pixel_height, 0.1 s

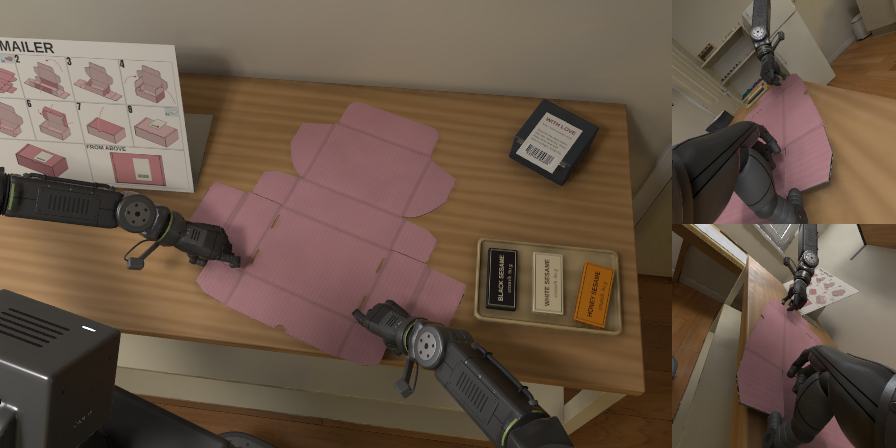R -2 1128 356, -12 99 11, -74 -16 65, 30, tips 13 9 91, 13 68 91, 5 37 62, -9 33 56, -18 32 50. L -291 1130 498, 16 99 -3, -97 16 18, 32, tips 14 -8 91, 13 -68 91, 5 -36 62, -8 -33 56, -17 -33 50. Base. Camera 1140, -6 89 45, 100 6 0

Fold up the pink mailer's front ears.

R370329036505502504498t501501499i499500500m500500500r500500499l500500501 L220262035499498494497t500498499i499500500m500500500l500500500 B500500500
